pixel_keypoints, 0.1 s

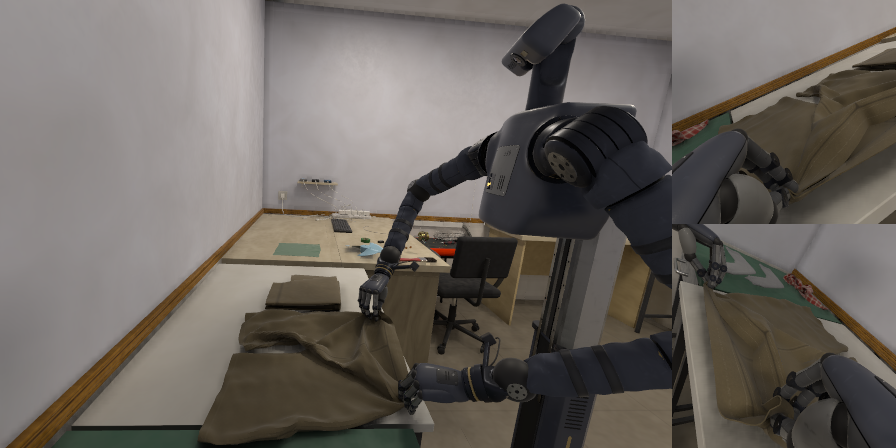R 127 296 1006, -9 99 -8, -59 -12 -80, 0, tips 17 46 121, 26 58 126, 3 56 125, -12 52 122, -28 53 110. L 167 378 691, -36 76 55, 90 44 -2, 0, tips 11 -51 120, 21 -55 126, 4 -58 128, -13 -47 122, -28 -49 109. Base. Camera 532, 6 -98 -20

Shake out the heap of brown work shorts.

R542578511540634505537634506t502526485i495480491m501491495r500500499l501499500 L603712499578755499570749499t508478487i498522490m501515492l500500500
